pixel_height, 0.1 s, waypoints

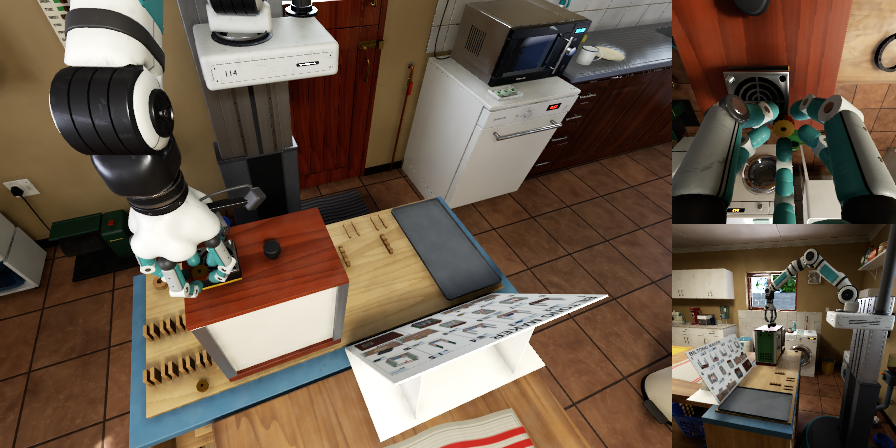R -183 408 253, 0 100 0, -57 0 -82, 30, tips 0 -23 147, 22 -7 147, 14 19 147, -14 19 147, -22 -7 147. Base. Camera 757, 3 76 65, 100 -4 0

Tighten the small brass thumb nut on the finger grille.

R198269349500424499499i501500500m500500500r500500500l500500499 B500500500
